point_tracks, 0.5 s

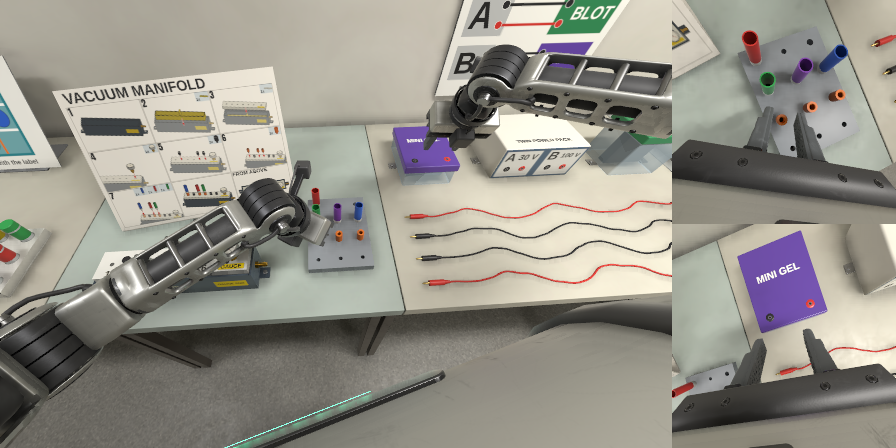R 227 -172 584, 2 15 99, 100 3 -2, 50. L -42 10 576, 25 16 95, 86 41 -30, 28. Base. Head -18 54. Camera 537, 0 -59 -81
0: (466.4, 112.0, 0.466)
1: (424.3, 142.6, 0.585)
2: (457.0, 143.4, 0.584)
10: (292.5, 217.1, 0.461)
11: (325.1, 232.4, 0.568)
12: (305.9, 222.8, 0.583)
base: (0.000, 0.000, 0.000)
head: (-0.314, 0.943)

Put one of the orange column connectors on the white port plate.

0: (466.3, 112.1, 0.466)
1: (424.3, 142.6, 0.585)
2: (457.0, 143.5, 0.584)
10: (294.1, 224.7, 0.479)
11: (324.6, 237.6, 0.587)
12: (307.5, 229.0, 0.600)
